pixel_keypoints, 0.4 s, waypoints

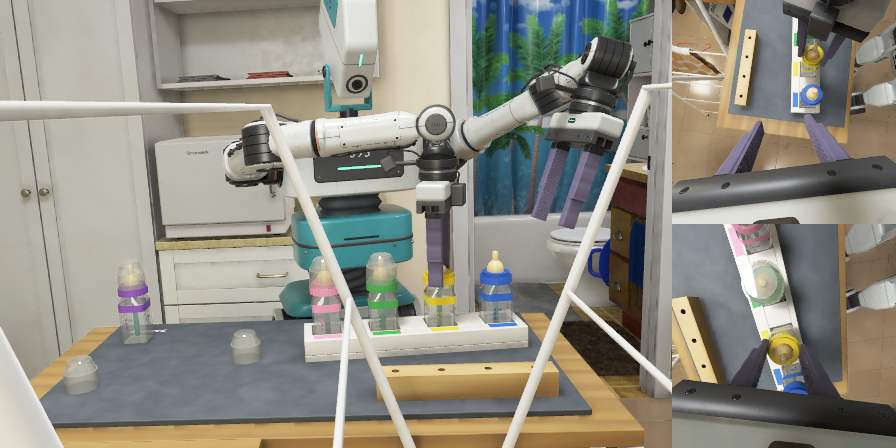R 178 87 1089, 5 98 19, 34 -19 92, 52. L 351 -13 1016, -29 95 10, -22 -17 96, 70. Base. Camera 1285, -5 -98 -18

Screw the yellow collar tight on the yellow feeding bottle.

R600473500589581510613569491 L739380500 B500500500
